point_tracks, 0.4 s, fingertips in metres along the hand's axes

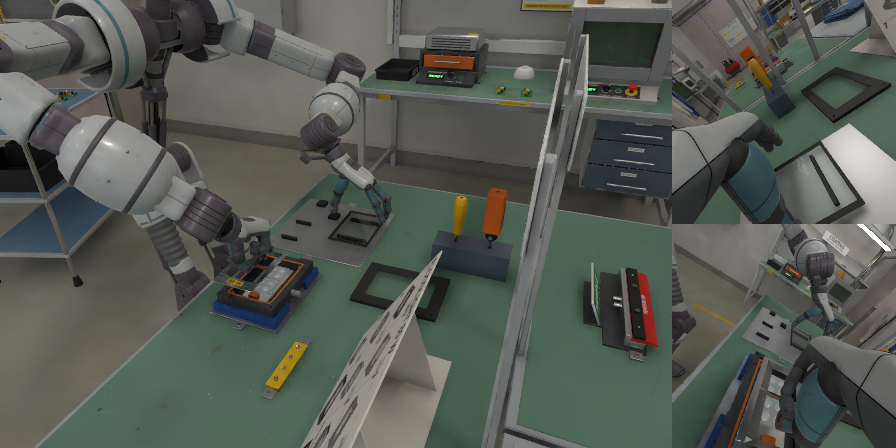R -186 96 1118, 8 81 58, 54 -53 66, 0, tips 24 49 133, 28 66 136, 9 56 79. L 64 -33 1372, 6 86 51, -91 -16 38, 119, tips 21 17 150, 30 -133 152, 6 -133 153. Base. Camera 1550, -3 -86 -51
0: (245.4, 222.3, 1.048)
1: (252.5, 266.5, 1.111)
2: (258.1, 261.5, 1.124)
3 thumb: (0.024, 0.049, 0.133)
4 index: (0.028, 0.066, 0.136)
5 middle: (0.009, 0.056, 0.079)
10: (356.0, 173.4, 1.312)
11: (335.3, 207.9, 1.399)
12: (380.4, 215.4, 1.346)
13 thumb: (0.021, 0.017, 0.150)
14 index: (0.030, -0.133, 0.152)
15 middle: (0.006, -0.133, 0.153)
base: (0.000, 0.000, 0.000)

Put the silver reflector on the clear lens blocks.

0: (259.9, 223.9, 1.086)
1: (266.4, 266.4, 1.149)
2: (271.6, 261.6, 1.162)
3 thumb: (0.028, 0.070, 0.120)
4 index: (0.032, 0.046, 0.122)
10: (355.9, 173.3, 1.311)
11: (335.2, 207.9, 1.398)
12: (380.3, 215.4, 1.346)
13 thumb: (0.022, 0.017, 0.150)
15 middle: (0.006, -0.134, 0.153)
